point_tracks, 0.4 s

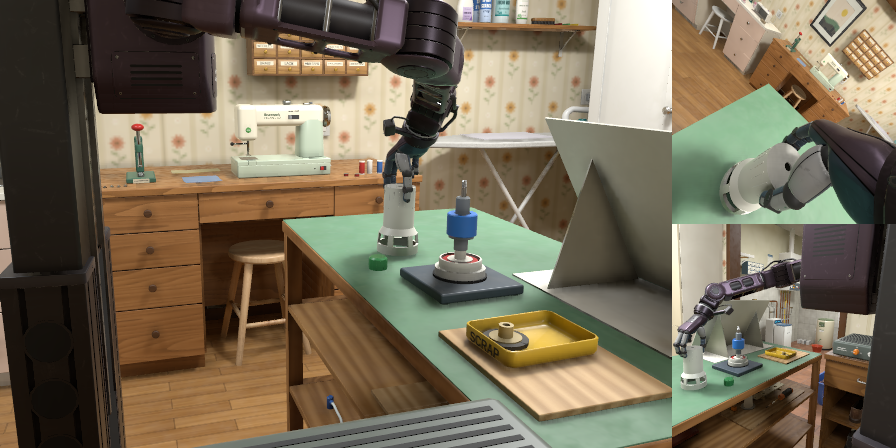R 117 -58 1187, 0 97 23, -33 -22 92, 52, tips 13 6 105, 20 71 106, 5 72 105, -8 34 54, -18 33 49. Base. Camera 334, 0 -97 -23
0: (399.7, 127.0, 1.159)
1: (406.3, 195.2, 1.154)
2: (389.9, 188.5, 1.220)
3: (0.013, 0.006, 0.105)
4: (0.020, 0.071, 0.106)
5: (0.005, 0.072, 0.105)
6: (-0.008, 0.034, 0.054)
7: (-0.018, 0.033, 0.049)
base: (0.000, 0.000, 0.000)

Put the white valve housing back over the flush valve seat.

0: (408.2, 89.5, 1.119)
1: (413.9, 159.4, 1.122)
2: (398.7, 155.5, 1.173)
3: (0.015, 0.029, 0.102)
4: (0.019, 0.057, 0.104)
5: (0.005, 0.059, 0.103)
6: (-0.008, 0.034, 0.051)
7: (-0.016, 0.033, 0.046)
